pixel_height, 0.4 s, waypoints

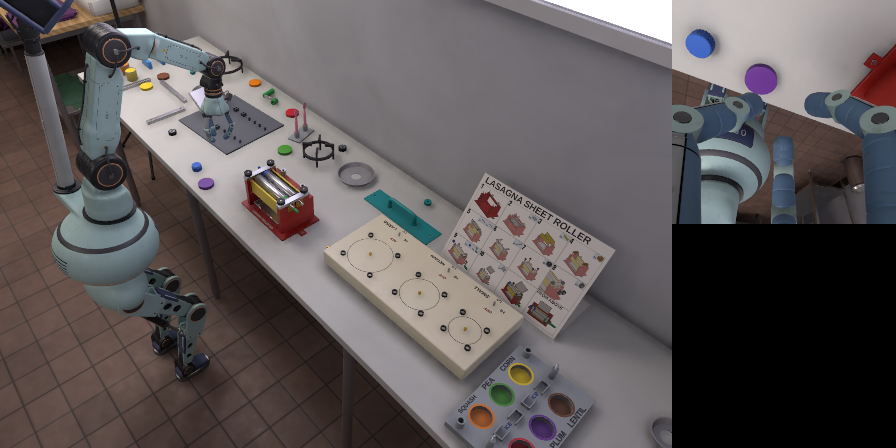R -421 1065 1570, -4 99 -16, 60 -10 -79, 38, tips 0 -27 146, 23 13 146, -23 13 147. Base. Camera 1250, 0 69 72, 100 0 0

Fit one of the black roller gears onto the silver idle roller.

R200121182498446506501t500500500i501499500m500500500
